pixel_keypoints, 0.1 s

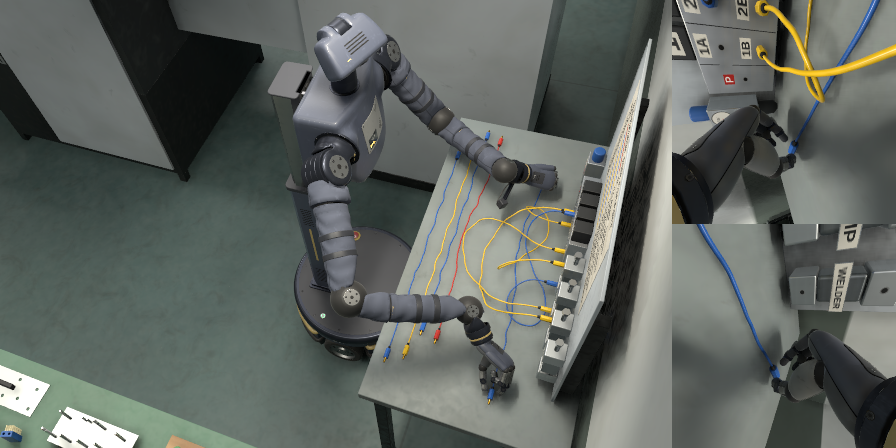R 408 429 1684, -17 96 23, 93 23 -28, 12, tips 15 28 124, 15 66 126, 7 44 74, -10 40 66, -22 39 59. L 659 -139 2041, 39 -15 91, -89 -31 33, 11, tips 15 -28 124, 15 -65 125, 6 -43 74, -10 -40 66, -22 -39 59. Base. Camera 1689, -11 -56 -82

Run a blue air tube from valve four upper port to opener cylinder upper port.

R665683504646742505661749503t500500500i500500500m500500500r500500500l500500500 L702441504702434503709437504t500499500i500499500m500500500r500500500l500500500 B500500500
